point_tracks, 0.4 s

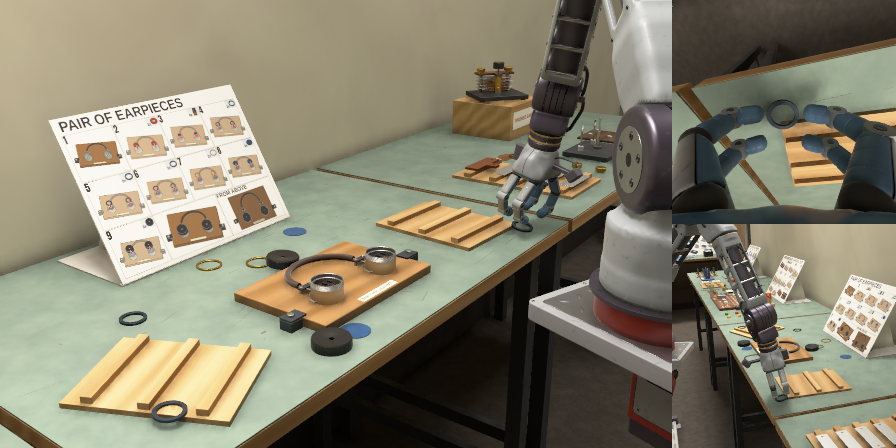R 365 -14 1462, -12 88 46, -75 22 -62, 38, tips 19 -27 131, 18 27 130, -18 27 130, -18 -27 131. Camera 1336, -2 -94 -34
0: (538.1, 159.2, 1.407)
1: (531.7, 212.7, 1.480)
2: (513.7, 219.2, 1.444)
3: (0.019, -0.027, 0.131)
4: (0.018, 0.027, 0.130)
5: (-0.018, 0.027, 0.130)
6: (-0.018, -0.027, 0.131)

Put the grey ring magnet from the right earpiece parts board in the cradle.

0: (538.8, 161.1, 1.411)
1: (532.4, 214.3, 1.485)
2: (514.5, 220.8, 1.449)
